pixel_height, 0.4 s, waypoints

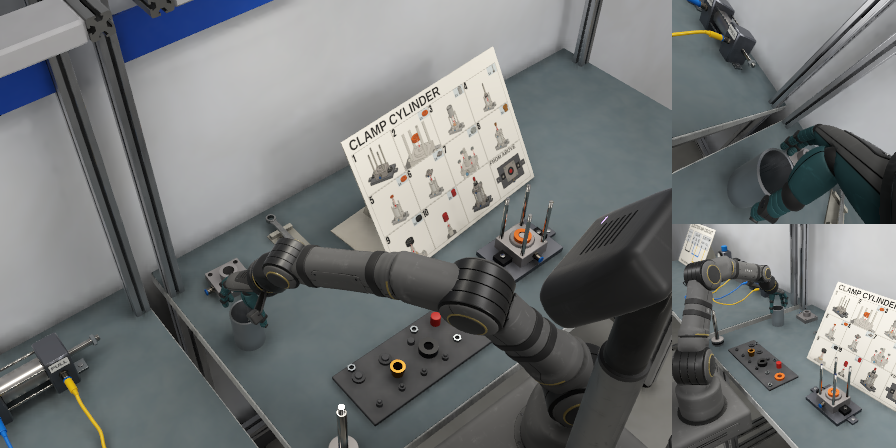R -197 1139 876, 0 100 0, -79 0 61, 72, tips 13 -3 105, 20 81 106, 6 82 105. Base. Camera 1220, -2 72 69, 100 3 0

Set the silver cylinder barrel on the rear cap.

R245313071500501500498t500502500i500499500m500498500 B500500500
